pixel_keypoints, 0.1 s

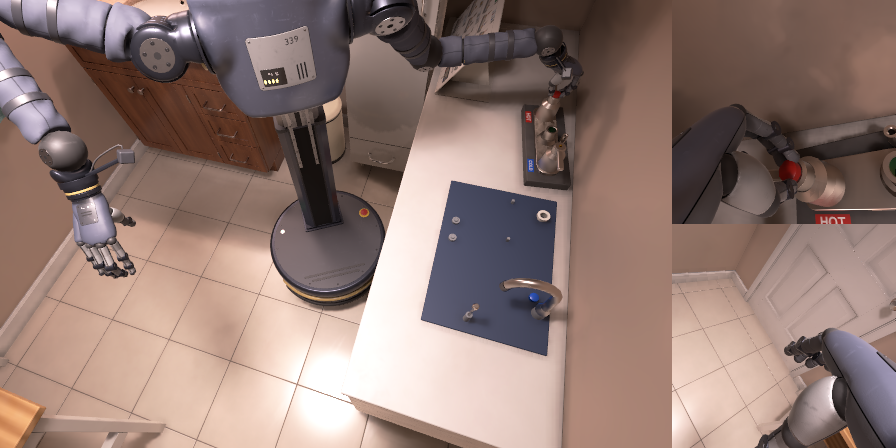R -440 47 809, 9 48 87, 21 85 -49, 96, tips 15 -12 123, 21 106 124, 4 106 125, -13 107 122, -28 104 102. L 677 -401 1157, 10 44 89, -98 20 1, 13, tips 10 -32 124, 25 -58 124, 10 -62 123, -10 -43 56, -22 -41 51. Base. Camera 1011, -8 -48 -87

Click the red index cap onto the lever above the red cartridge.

R260488497298496498295567497t500500500 L737255503715304502721303503t507468487i496513495m496515495r500500500l500500500
